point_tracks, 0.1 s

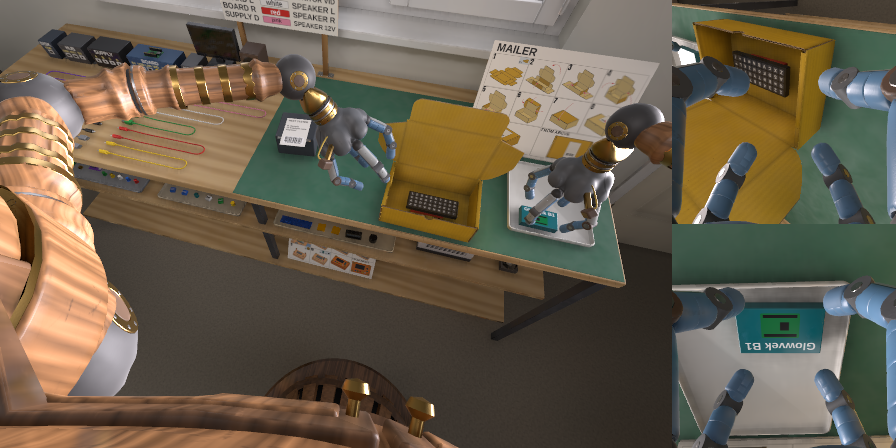R 553 -36 849, -1 52 85, -48 -75 45, 95, tips 0 -57 179, 57 0 179, 0 57 179, -57 0 179. L 92 -135 800, 61 53 59, -71 70 10, 85, tips 0 52 179, 52 0 179, 0 -52 179, -53 0 179. Base. Camera 1542, 0 -52 -86
0: (576.6, 180.2, 0.747)
1: (564.6, 226.0, 0.823)
2: (530.7, 193.7, 0.875)
3: (0.000, -0.057, 0.179)
4: (0.057, 0.000, 0.179)
5: (0.000, 0.057, 0.179)
6: (-0.057, 0.000, 0.179)
10: (343.2, 134.1, 0.730)
11: (357.1, 183.1, 0.805)
12: (387.6, 152.5, 0.795)
13: (0.000, 0.052, 0.179)
14: (0.052, 0.000, 0.179)
15: (0.000, -0.052, 0.179)
16: (-0.053, 0.000, 0.179)
base: (0.000, 0.000, 0.000)

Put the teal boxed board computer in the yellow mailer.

0: (567.9, 184.3, 0.779)
1: (557.4, 228.0, 0.856)
2: (524.8, 196.3, 0.908)
4: (0.058, 0.000, 0.179)
6: (-0.058, 0.000, 0.179)
10: (343.2, 134.1, 0.730)
11: (357.1, 183.1, 0.806)
12: (387.7, 152.3, 0.796)
13: (0.000, 0.053, 0.179)
16: (-0.053, 0.001, 0.179)
